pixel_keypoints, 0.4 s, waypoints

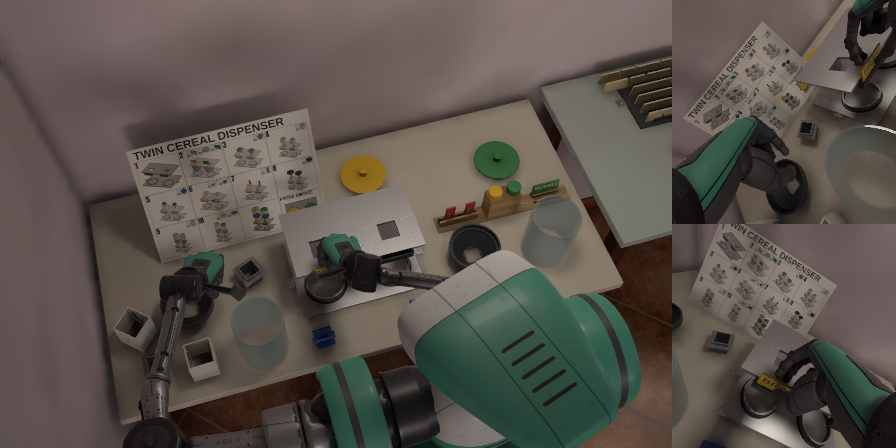R -19 94 1736, -18 46 87, -28 -87 40, 15, tips 15 32 124, 23 62 126, 6 62 126, -10 40 66, -22 39 59. L -252 132 1687, 2 51 86, -15 85 -50, 7, tips 15 -31 124, 16 -63 126, 7 -43 74, -10 -40 66, -22 -39 60. Base. Camera 2464, -2 -50 -86

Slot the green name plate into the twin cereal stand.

R501516485494565485488540487t500500500i500500500m500500500r500500500l501500500 L372551500380602499383581501t500500500i499500499m500500500r500500500l500500500 B500500500
